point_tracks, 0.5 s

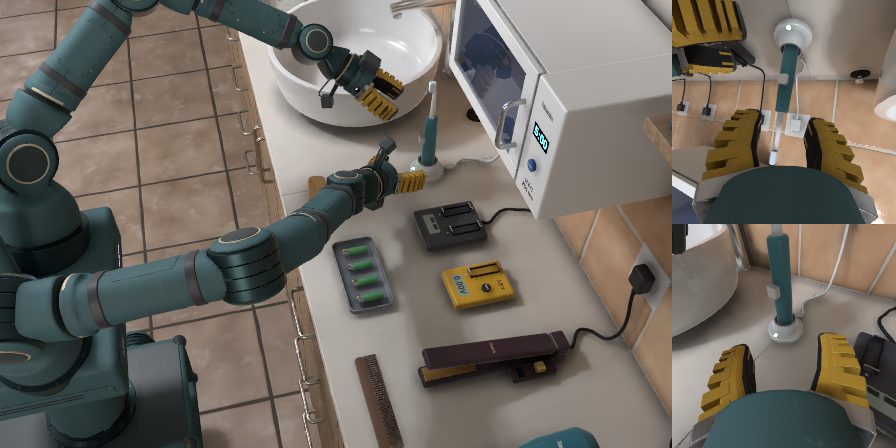R 131 -107 1479, 59 -27 76, 79 40 -47, 64. L 113 -245 1464, 81 51 28, 23 -72 66, 47. Camera 1113, -2 -66 -75
0: (367.0, 183.4, 1.387)
1: (382.9, 162.6, 1.498)
2: (417.3, 177.6, 1.459)
10: (342.7, 66.2, 1.431)
11: (394.3, 90.2, 1.486)
12: (388.4, 110.8, 1.442)

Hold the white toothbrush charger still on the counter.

0: (372.8, 186.8, 1.410)
1: (390.9, 159.6, 1.513)
2: (422.8, 179.6, 1.480)
10: (351.0, 74.3, 1.441)
11: (404.5, 95.5, 1.489)
12: (398.5, 116.1, 1.447)
